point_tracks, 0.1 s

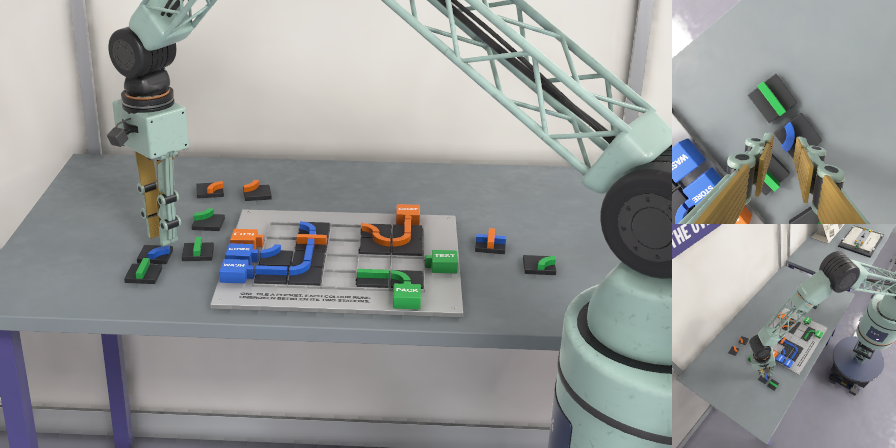R -319 7 1888, 2 90 44, -65 -33 68, 31. Base. Camera 926, 0 -89 -45
0: (154.2, 166.5, 1.835)
1: (168.1, 231.4, 1.871)
2: (153.3, 222.3, 1.906)
base: (0.000, 0.000, 0.000)

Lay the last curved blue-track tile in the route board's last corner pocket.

0: (151.3, 168.7, 1.836)
1: (163.9, 233.5, 1.873)
2: (149.1, 223.9, 1.907)
